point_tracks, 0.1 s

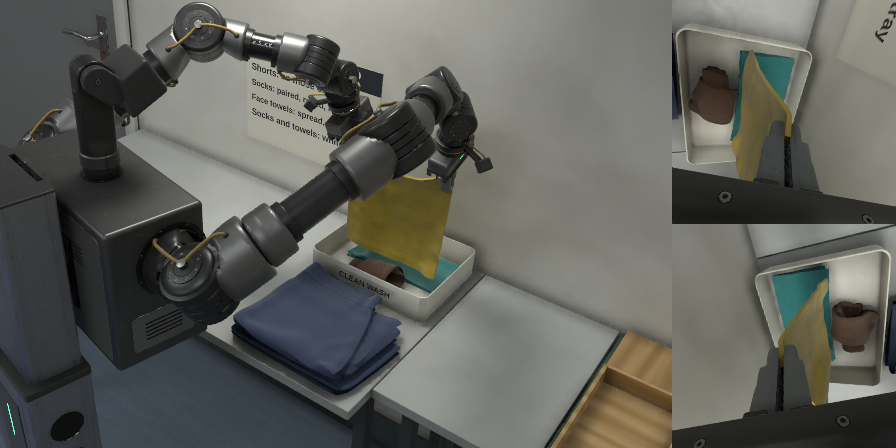R 236 -83 1658, 4 60 80, -57 67 -47, 3. L 53 -163 1766, 25 69 68, 57 -67 47, 3. Base. Camera 1847, 5 -84 -54
0: (450.9, 145.6, 1.562)
1: (449.1, 180.4, 1.663)
2: (443.6, 187.4, 1.653)
10: (345.6, 108.8, 1.685)
11: (361.3, 147.6, 1.771)
12: (355.7, 154.0, 1.761)
base: (0.000, 0.000, 0.000)

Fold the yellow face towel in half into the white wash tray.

0: (450.6, 148.3, 1.564)
1: (448.4, 183.3, 1.665)
2: (443.6, 189.4, 1.655)
10: (348.7, 112.5, 1.683)
11: (360.6, 150.4, 1.774)
12: (355.7, 156.0, 1.764)
